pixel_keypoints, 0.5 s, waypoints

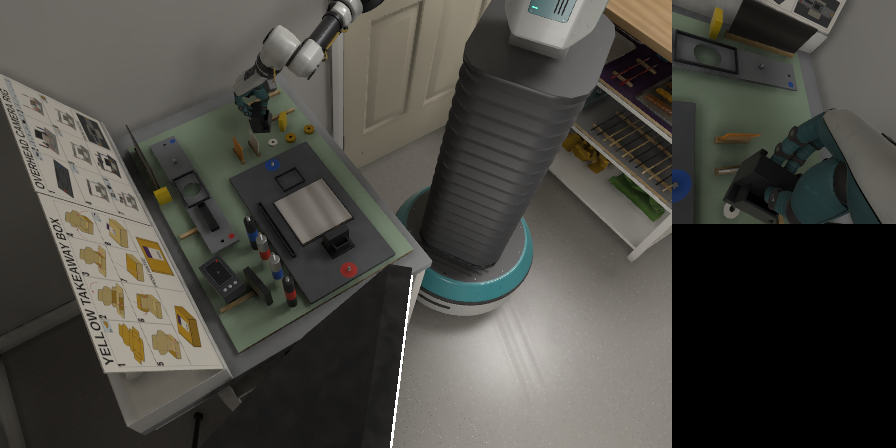R -213 -301 1348, 10 50 86, -99 1 11, 15, tips 15 31 124, 24 60 125, 5 61 125, -10 43 56, -22 42 51. Base. Camera 1948, -1 -53 -85

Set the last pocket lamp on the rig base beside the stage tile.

R410309474427351482420357477t503529489i497484494m500485493r500500500l500500500 B500500500
